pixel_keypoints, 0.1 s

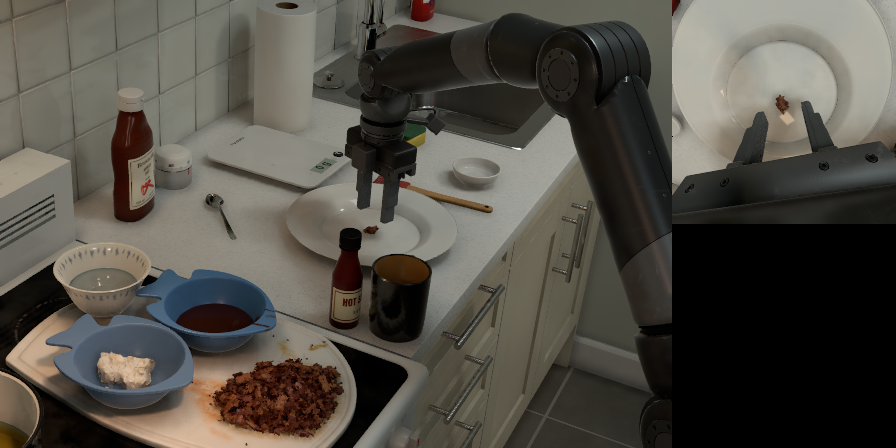R 61 -25 1630, -6 87 49, 65 41 -65, 44. Camera 809, 6 -87 -48

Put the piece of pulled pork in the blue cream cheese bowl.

R544371501
